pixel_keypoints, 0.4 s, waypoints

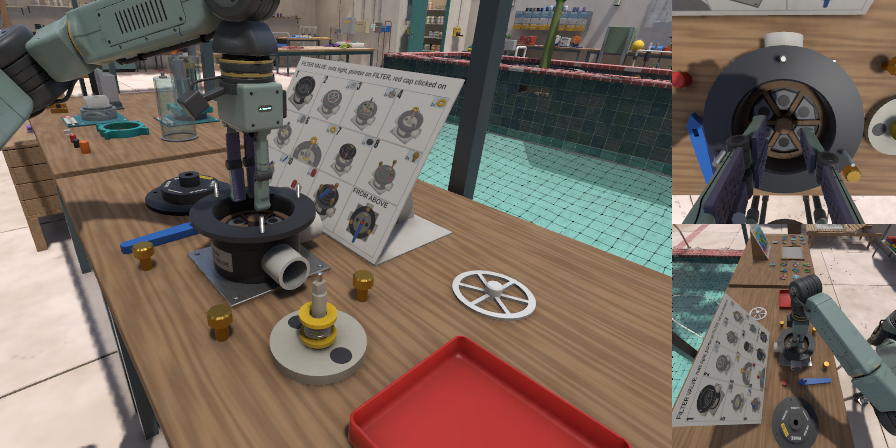R -115 -46 557, -4 89 45, 61 38 -70, 34. Camera 331, 3 -89 -45

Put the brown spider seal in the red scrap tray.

R414348521
